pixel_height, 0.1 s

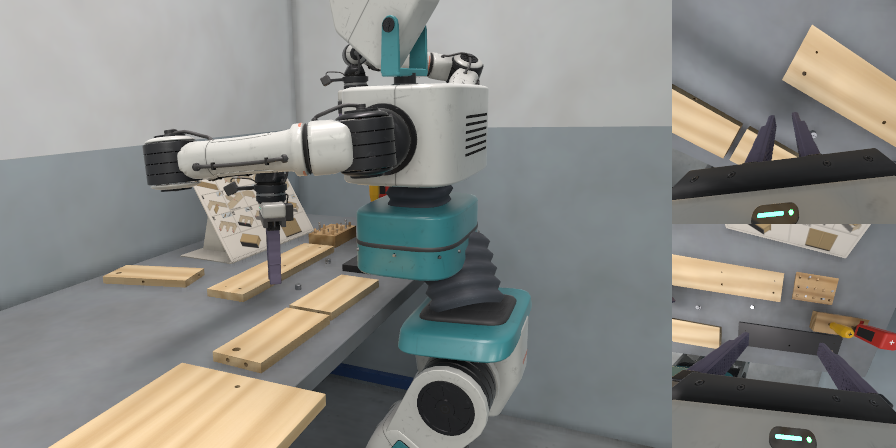R 54 134 1527, 0 100 0, 45 0 89, 128. L -145 365 1152, 0 100 -5, -20 4 98, 30. Base. Camera 420, -1 21 98, 100 3 0

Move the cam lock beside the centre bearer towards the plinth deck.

R356151286500500500500 L289269055504525499500 B500500500
